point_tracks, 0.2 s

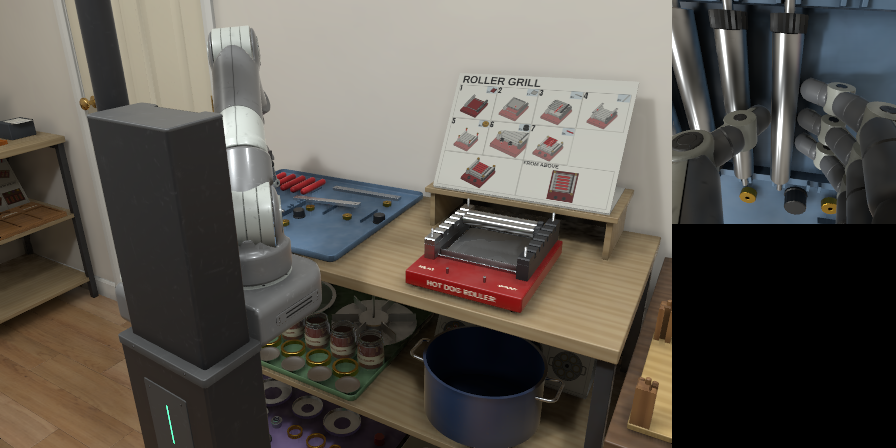R -237 -69 1689, -2 95 30, 56 -23 80, 25, tips 0 -25 175, 30 24 178, 0 24 178, -30 24 178. Base. Camera 620, -5 -92 -39
0: (252.1, 158.0, 1.653)
1: (247.6, 200.6, 1.671)
2: (258.1, 197.5, 1.707)
3: (0.000, -0.025, 0.175)
4: (0.030, 0.024, 0.178)
5: (0.000, 0.024, 0.178)
6: (-0.030, 0.024, 0.178)
base: (0.000, 0.000, 0.000)

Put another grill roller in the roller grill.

0: (251.8, 158.1, 1.653)
1: (247.0, 200.9, 1.669)
2: (258.2, 197.5, 1.708)
3: (0.000, -0.028, 0.176)
5: (0.000, 0.023, 0.178)
6: (-0.030, 0.023, 0.178)
